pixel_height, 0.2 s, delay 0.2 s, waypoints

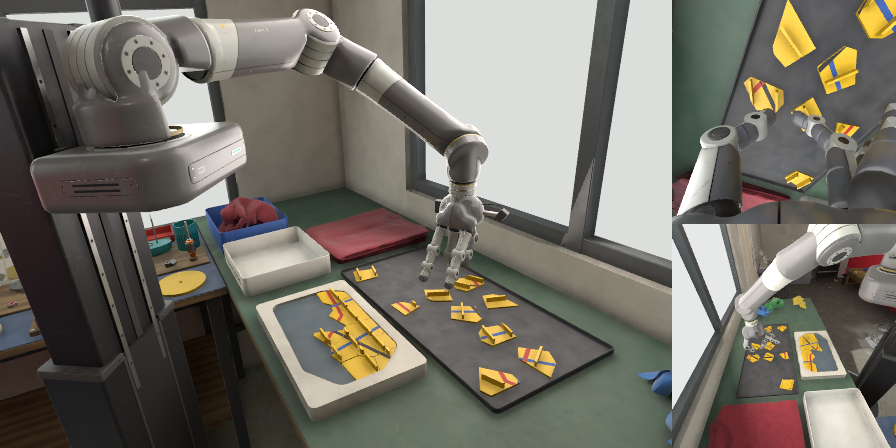R 260 480 910, -1 100 -1, -63 -1 -77, 19, tips 0 -22 176, 30 124 157, 0 20 178, -30 124 157. Base. Camera 560, -3 36 93, 100 8 0

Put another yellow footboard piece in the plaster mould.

R463265068501498499501t500500500i500499501m500500500r500499500 B500500500
